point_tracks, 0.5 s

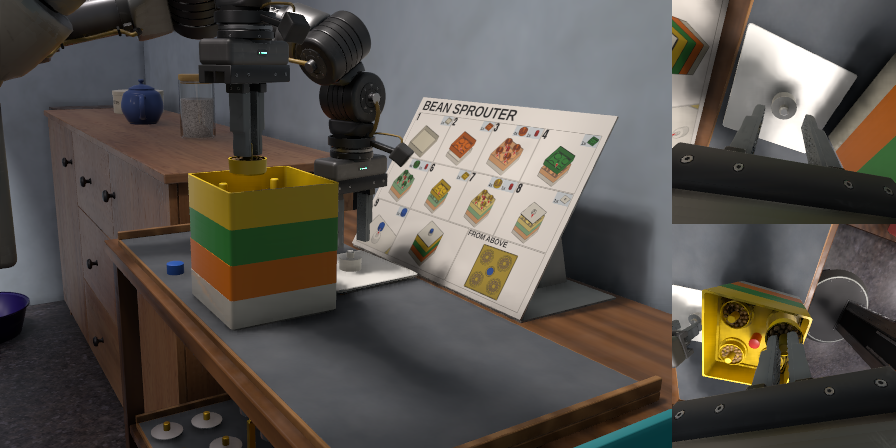R -105 -93 801, -1 97 23, -52 20 -83, 10. L 22 18 1024, -1 97 24, -72 16 -67, 45. Camera 341, 1 -97 -24
0: (244.6, 39.6, 0.773)
1: (254.8, 143.2, 0.814)
2: (238.7, 145.8, 0.788)
10: (350.5, 156.4, 0.995)
11: (333.7, 238.9, 1.002)
12: (364.2, 231.5, 1.046)

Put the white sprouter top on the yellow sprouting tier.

0: (242.3, 81.4, 0.792)
1: (249.6, 180.9, 0.830)
2: (239.1, 183.4, 0.813)
10: (351.3, 156.5, 0.994)
11: (334.6, 239.0, 1.002)
12: (365.1, 231.5, 1.045)
